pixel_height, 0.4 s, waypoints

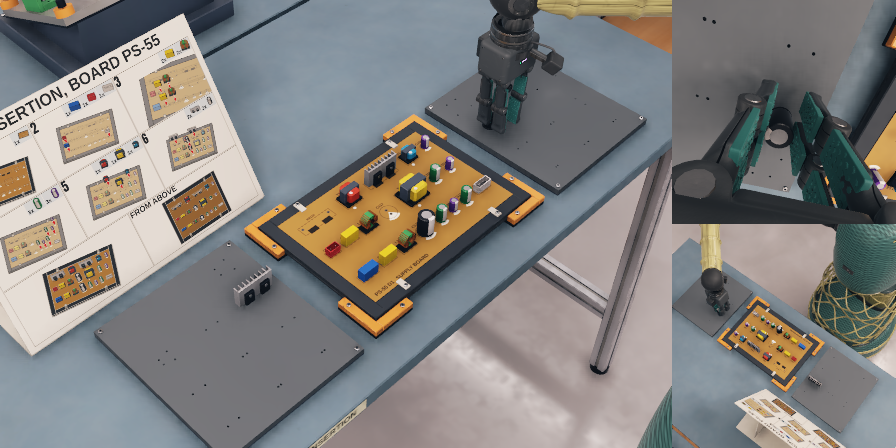R 263 1053 1248, 0 100 0, -71 0 -70, 23. Camera 1102, 0 72 69, 100 0 0

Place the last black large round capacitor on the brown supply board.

R491104079500515500477
